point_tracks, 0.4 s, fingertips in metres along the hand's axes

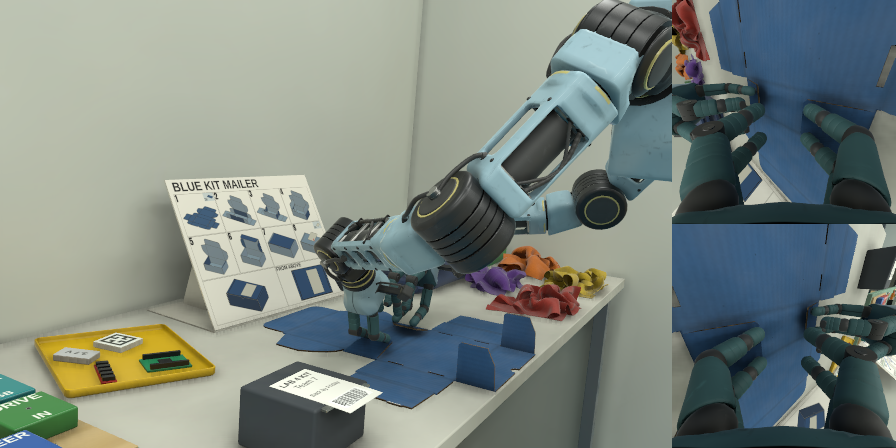R 124 164 1280, -42 76 -49, -32 -63 -71, 40, tips 19 -27 131, 19 28 131, -19 28 131, -19 -28 131. L 82 174 1206, 33 64 70, -41 76 -50, 39, tips 19 28 131, 19 -28 131, -19 -28 131, -19 27 131. Base. Camera 392, 6 -99 -15
0: (423.1, 259.4, 1.339)
1: (404.6, 317.9, 1.301)
2: (396.6, 300.9, 1.259)
3 thumb: (0.019, -0.027, 0.131)
4 index: (0.019, 0.028, 0.131)
5 middle: (-0.019, 0.028, 0.131)
6 ring: (-0.019, -0.028, 0.131)
10: (360.6, 281.6, 1.123)
11: (374.4, 334.4, 1.192)
12: (387.1, 306.6, 1.221)
13 thumb: (0.019, 0.028, 0.131)
14 index: (0.019, -0.028, 0.131)
15 middle: (-0.019, -0.028, 0.131)
16 ring: (-0.019, 0.027, 0.131)
base: (0.000, 0.000, 0.000)

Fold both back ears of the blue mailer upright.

0: (431.9, 237.1, 1.364)
1: (414.1, 293.9, 1.325)
2: (406.6, 276.4, 1.283)
3 thumb: (0.019, -0.028, 0.131)
4 index: (0.019, 0.029, 0.131)
10: (351.3, 261.2, 1.086)
11: (366.1, 316.9, 1.155)
12: (379.3, 288.7, 1.185)
16 ring: (-0.019, 0.028, 0.131)
